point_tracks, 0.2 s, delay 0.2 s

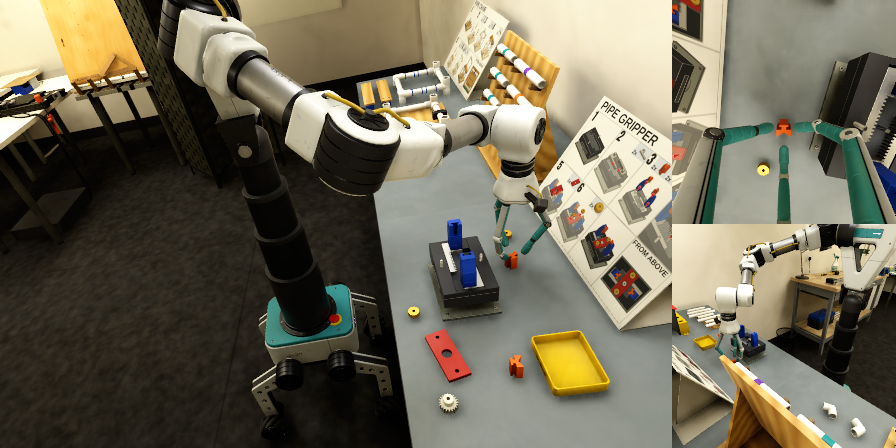R 385 55 964, 19 78 60, -94 -3 34, 35, tips 0 -24 200, 21 12 199, -21 12 199. Base. Camera 740, -19 -78 -59
0: (513.7, 203.8, 0.893)
1: (524.5, 248.6, 0.955)
2: (497.3, 247.3, 0.974)
3: (0.000, -0.024, 0.200)
4: (0.021, 0.012, 0.199)
5: (-0.021, 0.012, 0.199)
base: (0.000, 0.000, 0.000)

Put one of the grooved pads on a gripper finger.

0: (513.9, 209.8, 0.899)
1: (524.6, 253.9, 0.961)
2: (497.5, 252.4, 0.980)
3: (0.000, -0.024, 0.199)
4: (0.022, 0.012, 0.199)
